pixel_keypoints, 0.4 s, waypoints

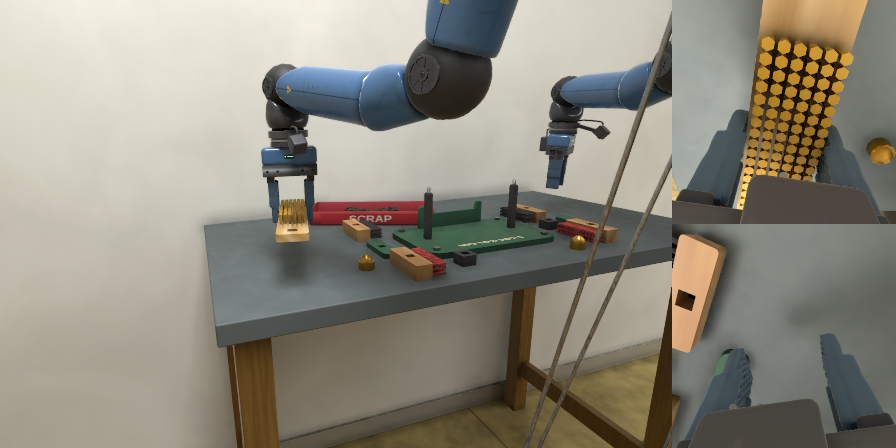R 570 -109 1077, 0 96 28, 60 -22 77, 53. L -80 -18 763, 3 97 25, 100 -5 8, 51. Base. Camera 1083, -3 -97 -25

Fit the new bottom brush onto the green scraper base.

R731374379705450414721446394 L504343526521440507492440541 B500500500
